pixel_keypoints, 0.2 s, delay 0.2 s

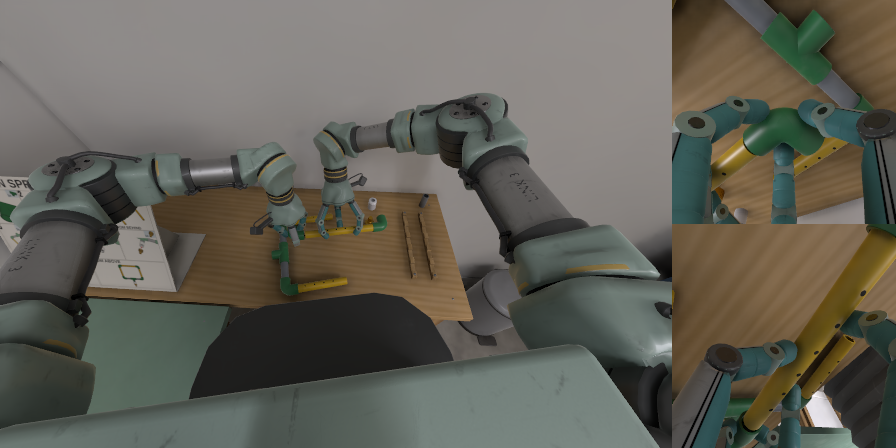R 12 7 658, 8 83 56, 10 55 -83, 56, tips 0 3 140, 42 31 147, -42 33 146. L -122 30 636, 2 61 79, -99 -10 10, 27, tips 0 21 145, 18 -11 146, -20 -11 146. Base. Head -7 53. Camera 603, 0 -60 -80

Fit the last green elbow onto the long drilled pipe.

R500446500501494491504511509t500523479i495477497m506477498 L453472502456513501467514503t499489496i482505492m521510488 B500500500 E500500
